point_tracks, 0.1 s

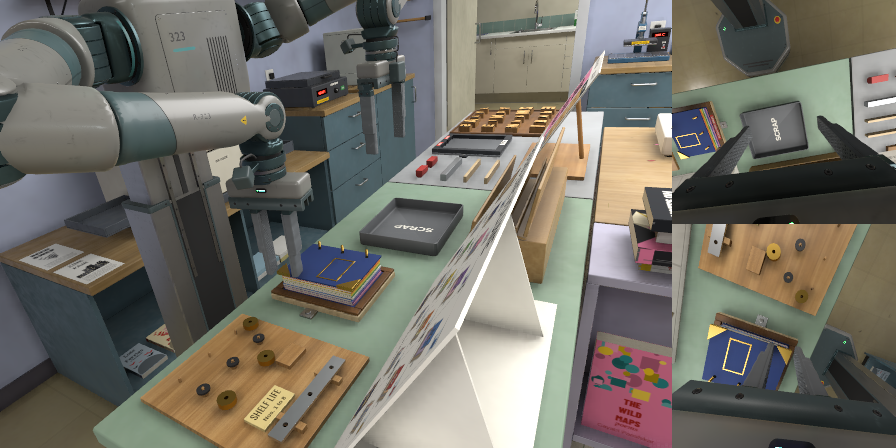R -90 74 736, 11 90 43, -94 -4 33, 36. L 110 -185 930, 11 90 43, 54 -42 73, 121. Camera 431, -11 -90 -42
0: (270.9, 202.3, 0.685)
1: (297.7, 267.1, 0.727)
2: (268.7, 264.7, 0.745)
10: (381.8, 81.7, 0.879)
11: (399.3, 130.3, 0.982)
12: (369.9, 148.0, 0.879)

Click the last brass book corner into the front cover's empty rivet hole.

0: (270.3, 200.7, 0.684)
1: (299.2, 265.9, 0.724)
2: (266.4, 263.2, 0.745)
10: (381.8, 81.7, 0.879)
11: (399.3, 130.3, 0.982)
12: (369.9, 147.9, 0.879)
